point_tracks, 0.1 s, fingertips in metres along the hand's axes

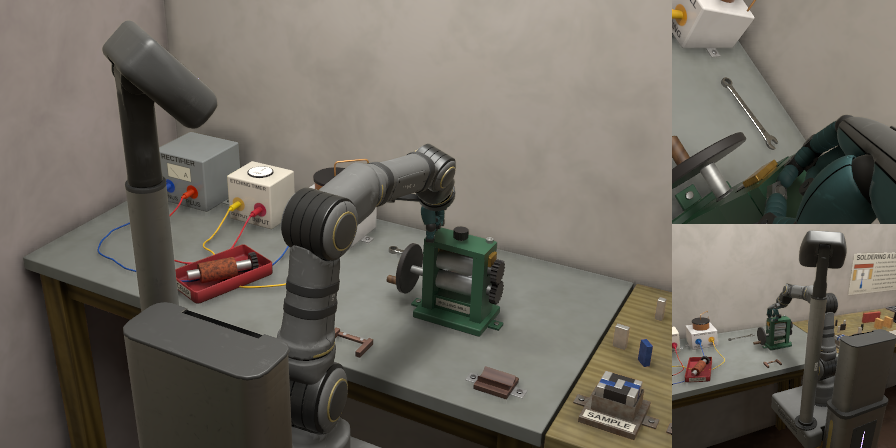R 178 27 1714, 1 89 45, 28 -44 86, 2, tips 14 28 90, 15 49 92, 5 37 57. Base. Camera 961, -1 -89 -45
0: (433.7, 178.1, 1.659)
1: (430.3, 240.3, 1.704)
2: (432.5, 234.9, 1.723)
3 thumb: (0.014, 0.028, 0.090)
4 index: (0.015, 0.049, 0.092)
5 middle: (0.005, 0.037, 0.057)
base: (0.000, 0.000, 0.000)

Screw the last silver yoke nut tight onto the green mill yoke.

0: (433.7, 179.0, 1.659)
1: (429.6, 240.8, 1.705)
2: (433.4, 236.1, 1.721)
3 thumb: (0.018, 0.051, 0.075)
4 index: (0.021, 0.028, 0.075)
5 middle: (0.005, 0.037, 0.055)
